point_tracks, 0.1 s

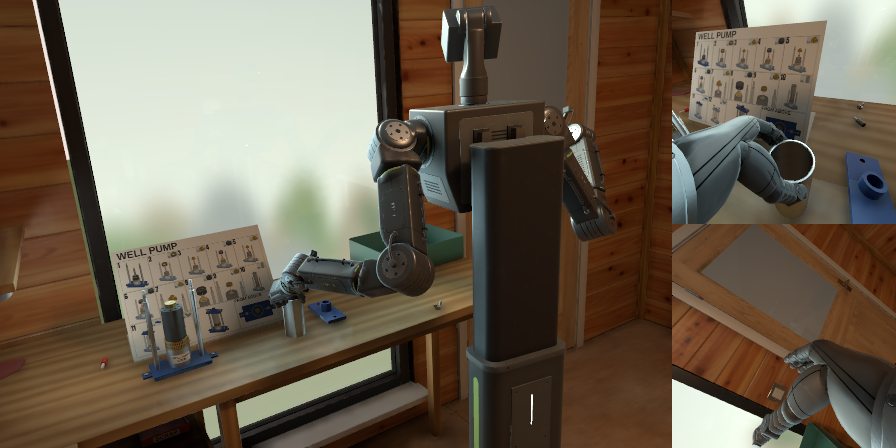R 621 -315 1703, -87 -18 45, 47 -11 87, 81, tips 13 -10 103, 18 89 104, 3 90 105, -11 90 102, -24 88 86. L -121 206 1410, 29 60 75, 92 3 -39, 53, tips 13 -8 104, 20 -74 105, 5 -73 105, -8 -34 53, -18 -33 48. Base. Camera 656, -8 -96 -26
0: (562.1, 131.1, 1.649)
1: (520.7, 126.8, 1.659)
2: (525.5, 128.3, 1.747)
3: (0.013, -0.010, 0.103)
4: (0.018, 0.089, 0.104)
5: (0.003, 0.090, 0.105)
6: (-0.011, 0.090, 0.102)
7: (-0.024, 0.088, 0.086)
10: (274.1, 275.6, 1.321)
11: (302.9, 299.5, 1.396)
12: (279.0, 297.2, 1.425)
13: (0.013, -0.008, 0.104)
14: (0.020, -0.074, 0.105)
15: (0.005, -0.073, 0.105)
16: (-0.008, -0.034, 0.053)
17: (-0.018, -0.033, 0.048)
base: (0.000, 0.000, 0.000)

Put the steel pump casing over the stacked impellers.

0: (562.0, 131.1, 1.649)
1: (520.5, 126.8, 1.660)
2: (525.3, 128.3, 1.747)
10: (273.6, 274.3, 1.320)
11: (300.0, 298.1, 1.398)
12: (281.0, 296.3, 1.421)
13: (0.014, -0.026, 0.102)
14: (0.019, -0.065, 0.105)
15: (0.005, -0.062, 0.104)
16: (-0.008, -0.034, 0.051)
17: (-0.017, -0.033, 0.046)
